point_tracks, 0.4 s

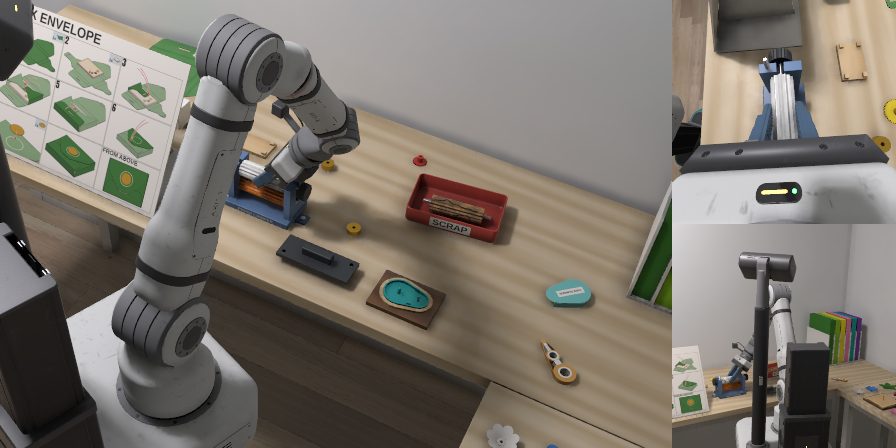R -134 -92 1682, -61 31 73, 46 -61 65, 29. Base. Camera 1205, 6 -71 -70
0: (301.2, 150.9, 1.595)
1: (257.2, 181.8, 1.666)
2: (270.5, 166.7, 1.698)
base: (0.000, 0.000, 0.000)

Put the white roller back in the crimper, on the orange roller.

0: (301.1, 153.1, 1.597)
1: (258.7, 182.0, 1.672)
2: (269.0, 170.4, 1.697)
